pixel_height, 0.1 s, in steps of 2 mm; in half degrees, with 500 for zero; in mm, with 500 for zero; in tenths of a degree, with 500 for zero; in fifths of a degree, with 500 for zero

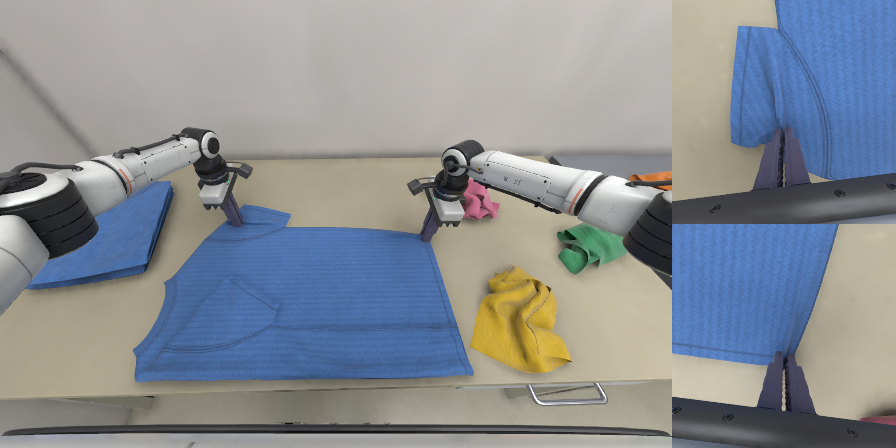R 253 553 421, 0 100 1, -2 -1 100, 5. L -292 553 474, 0 100 1, 2 1 -100, 4. Base. Head 0 50. Camera 1368, 0 77 64, 100 0 0

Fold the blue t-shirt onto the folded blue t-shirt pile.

R425236406499500500499 L236222406499500500496 B500500500
